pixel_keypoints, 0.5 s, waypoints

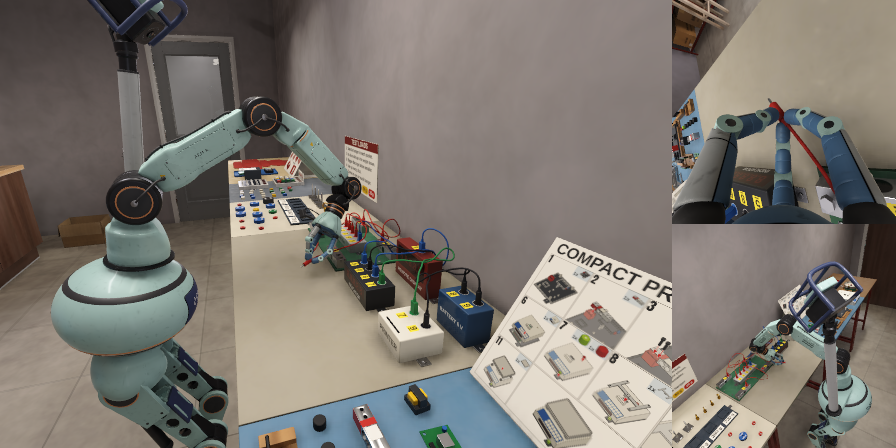R -74 102 1054, -43 86 -27, 47 47 75, 7, tips 0 -15 147, 9 4 146, -9 4 146. Base. Camera 499, -1 -94 -33

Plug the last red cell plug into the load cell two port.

R492474476473526492476529487t500501500i491499496m509498496 B500500500
